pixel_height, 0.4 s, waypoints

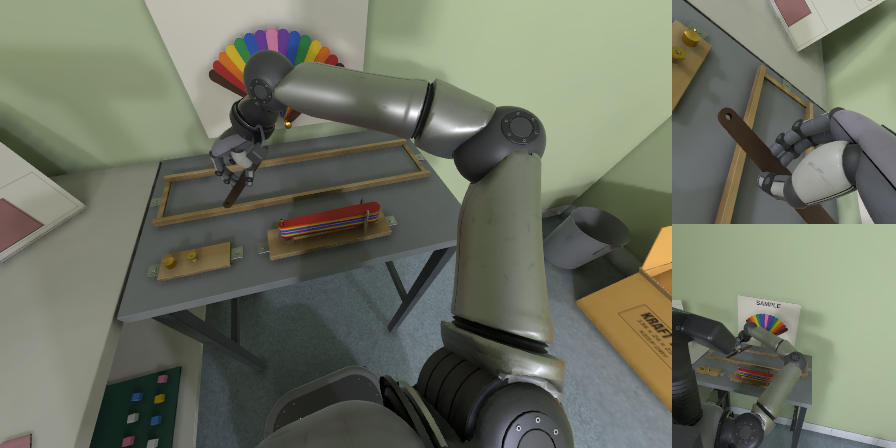R -182 313 348, 1 100 0, -98 1 17, 15, tips 13 26 104, 20 54 105, 5 54 105, -8 34 50. Base. Camera 389, 0 79 61, 100 0 0

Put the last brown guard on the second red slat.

R276186097500570500485t501513496i500495499m500493497r500501498 B500500500
